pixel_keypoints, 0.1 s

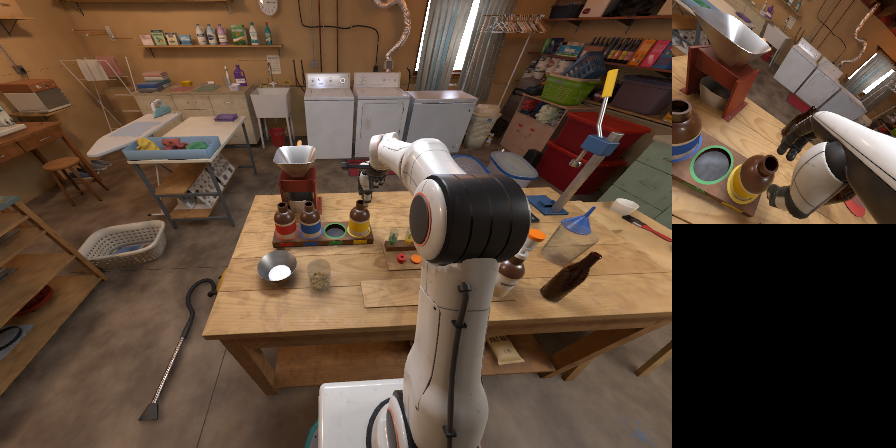R 116 -108 896, 1 73 68, -2 -68 73, 56, tips 21 29 176, 34 106 178, 8 107 178, -14 58 87, -31 57 79. Base. Camera 748, 0 -75 -66

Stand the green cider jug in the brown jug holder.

R541421459539470465536455458t500499500i500498500m500498500r500500503l501498504 B500500500
